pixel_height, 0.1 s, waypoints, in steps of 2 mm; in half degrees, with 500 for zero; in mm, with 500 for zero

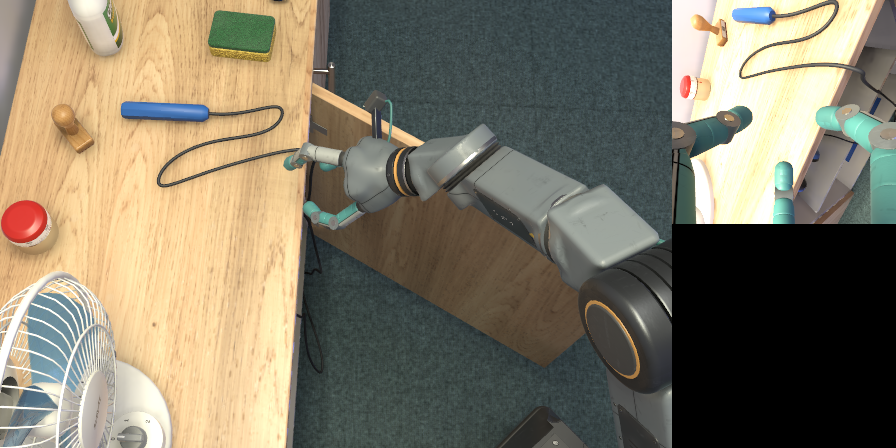R -36 971 454, -74 63 24, 60 78 -19, 60, tips 0 -38 147, 33 19 146, -33 19 147. Camera 1779, 0 93 37, 100 0 0

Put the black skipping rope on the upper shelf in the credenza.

R266143408502504503499t500500499i500500500m500500500
